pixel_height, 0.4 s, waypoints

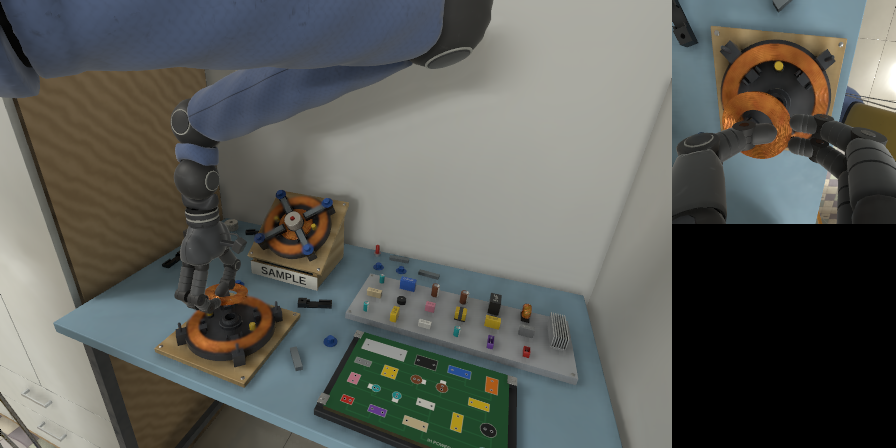R -243 492 645, 1 100 -3, -39 -2 -92, 13, tips 0 -20 159, 15 16 160, -15 16 160. Base. Camera 583, 1 44 90, 100 -1 0

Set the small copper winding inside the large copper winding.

R219316070499500500487t500510493i500494497m500494498 B500500500
